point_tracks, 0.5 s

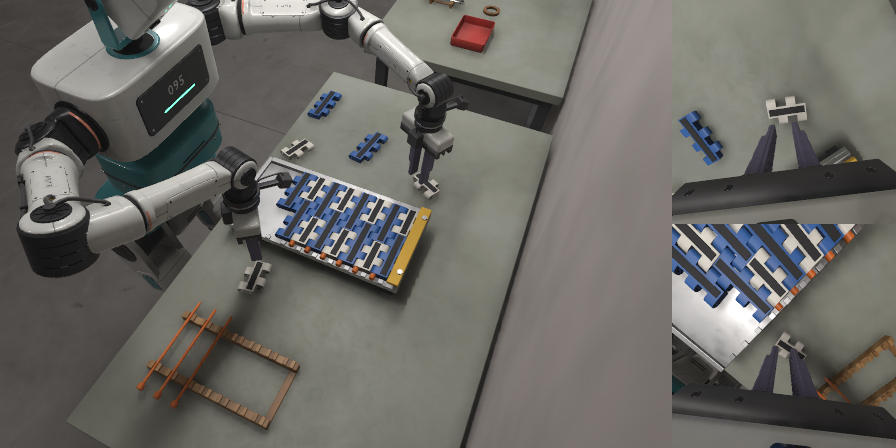R -175 56 1062, 1 59 80, 20 79 -58, 21. L 208 -126 1233, 0 59 80, 58 66 -49, 29. Base. Camera 1827, 0 -59 -80
0: (246.1, 215.1, 0.966)
1: (253.5, 241.0, 1.074)
2: (255.4, 256.4, 1.050)
10: (424.3, 138.1, 1.137)
11: (423.9, 178.9, 1.222)
12: (411.2, 167.2, 1.245)
base: (0.000, 0.000, 0.000)

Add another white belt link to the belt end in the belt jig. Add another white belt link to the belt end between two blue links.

0: (234.8, 219.2, 0.973)
1: (247.0, 243.3, 1.083)
2: (241.5, 261.1, 1.056)
